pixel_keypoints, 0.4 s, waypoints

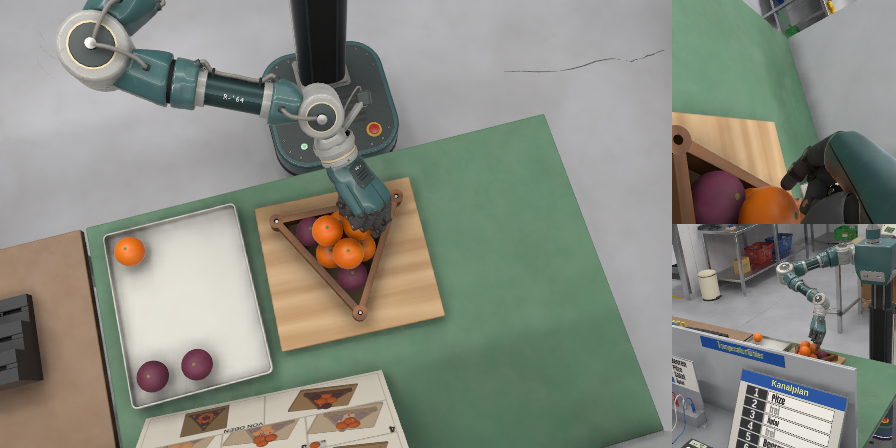R 42 -6 1032, -13 61 78, 80 53 -27, 34, tips 15 13 125, 15 80 126, 6 44 73, -10 40 65, -21 39 58. Base. Camera 1100, 0 -25 -97

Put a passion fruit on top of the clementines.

R518430440492488447521518444t500496500i500503500m500500501r500500501l500500501 B500500500
